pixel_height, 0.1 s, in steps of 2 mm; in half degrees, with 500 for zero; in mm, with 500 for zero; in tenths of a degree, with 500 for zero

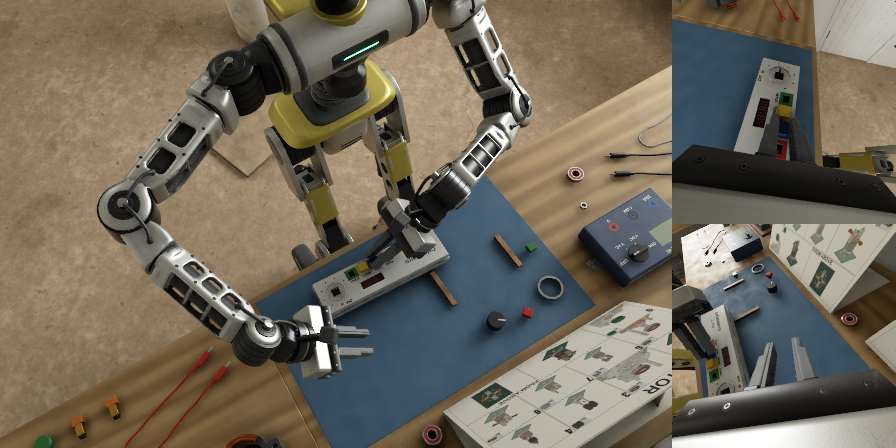R -38 977 271, 75 64 14, 18 0 -98, 23. L -13 1046 461, -68 65 -33, -44 0 90, 14. Base. Camera 1958, -8 89 46, 100 9 0

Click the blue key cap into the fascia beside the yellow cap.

R362342490 L374260449501500499486 B500500500
